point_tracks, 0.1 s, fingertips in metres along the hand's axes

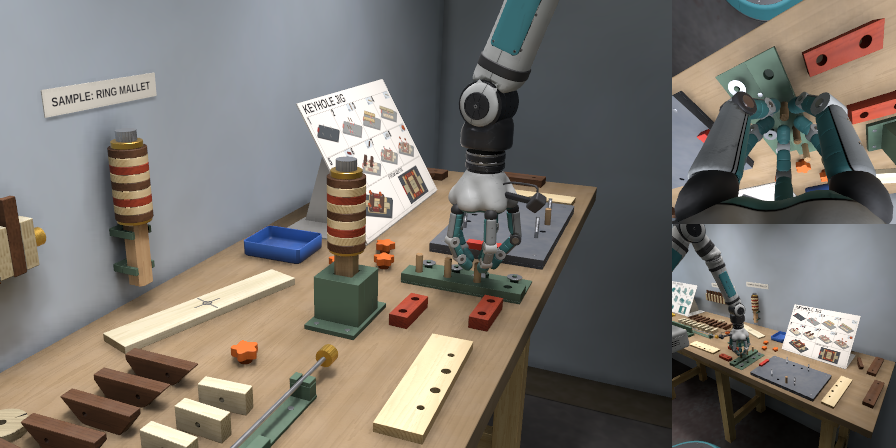R 231 57 1114, 1 95 32, -97 -7 24, 26, tips 0 -21 147, 20 -6 146, 12 17 147, -13 17 147, -20 -6 147. Base. Camera 1309, -1 -95 -32
0: (482.7, 186.4, 1.075)
1: (493.0, 259.4, 1.108)
2: (463.8, 257.0, 1.119)
3 thumb: (0.000, -0.021, 0.147)
4 index: (0.020, -0.006, 0.146)
5 middle: (0.012, 0.017, 0.147)
6 ring: (-0.013, 0.017, 0.147)
7 little: (-0.020, -0.006, 0.147)
base: (0.000, 0.000, 0.000)

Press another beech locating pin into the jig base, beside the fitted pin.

0: (482.3, 191.4, 1.077)
1: (492.2, 264.2, 1.110)
2: (463.2, 261.7, 1.121)
4 index: (0.021, -0.007, 0.146)
5 middle: (0.013, 0.018, 0.147)
